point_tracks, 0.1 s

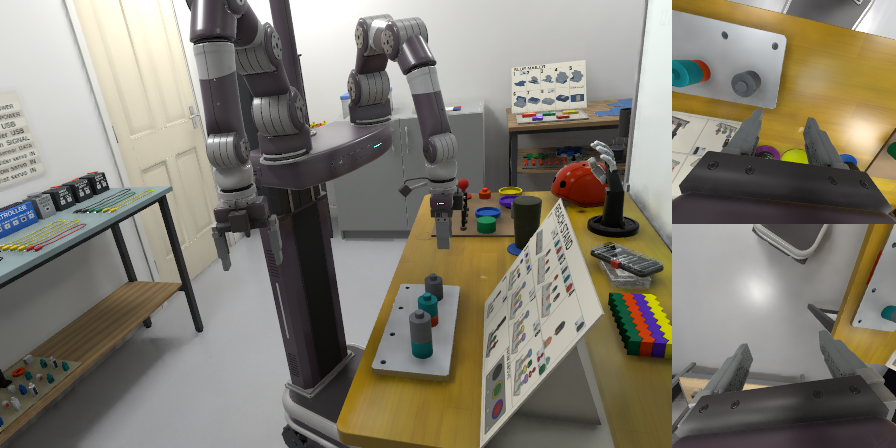R -166 71 917, 13 92 37, 99 -13 -3, 94. L 266 35 1126, 13 93 36, 30 -38 87, 58. Base. Camera 1364, -13 -92 -37
0: (239.1, 202.1, 0.873)
1: (223.4, 262.1, 0.919)
2: (279.7, 255.1, 0.915)
10: (441.5, 190.7, 1.084)
11: (445.3, 231.0, 1.161)
12: (442.2, 244.0, 1.092)
base: (0.000, 0.000, 0.000)

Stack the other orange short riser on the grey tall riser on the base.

0: (239.2, 202.1, 0.873)
1: (223.4, 262.1, 0.919)
2: (279.7, 255.1, 0.915)
10: (446.6, 185.0, 1.128)
11: (450.0, 223.8, 1.206)
12: (447.4, 236.2, 1.137)
